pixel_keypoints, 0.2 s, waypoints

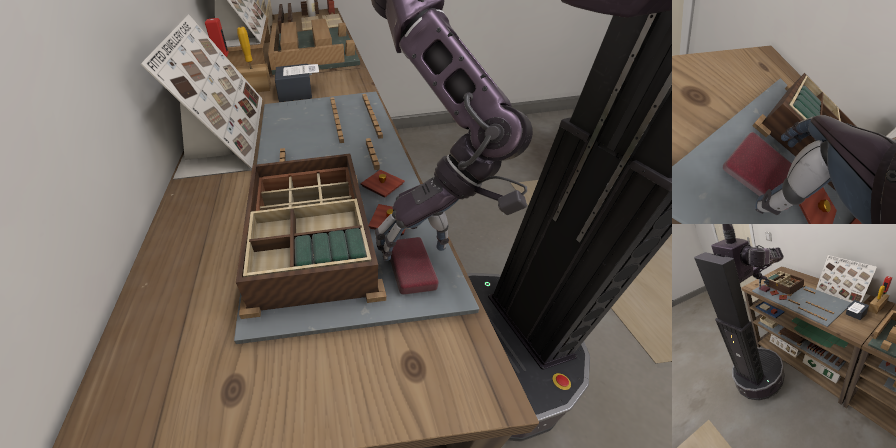R 120 37 534, 7 73 68, -99 11 -1, 73, tips 12 -3 104, 20 82 105, 5 82 105, -8 34 55, -18 33 50. Base. Camera 1319, -7 -73 -68

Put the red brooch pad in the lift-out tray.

R583444505m500500500r500500500l500500500 B500500500
